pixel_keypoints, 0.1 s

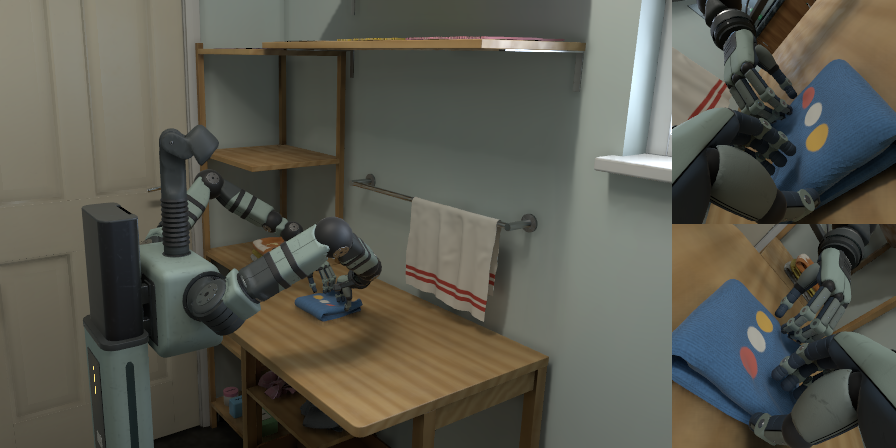R 21 226 1868, -10 89 45, -36 -46 81, 33, tips 12 17 104, 18 62 106, 3 62 105, -11 62 102. L -48 196 1962, 16 98 8, -71 6 70, 33, tips 13 -17 104, 18 -62 105, 3 -62 105, -11 -63 102. Base. Camera 726, 1 -97 -25

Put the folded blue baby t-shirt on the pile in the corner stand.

R511566501510628499502611503t500501500i500500500m500500500r500500500 L477540501478598499488599502t500499500i500500500m500500500r500500500
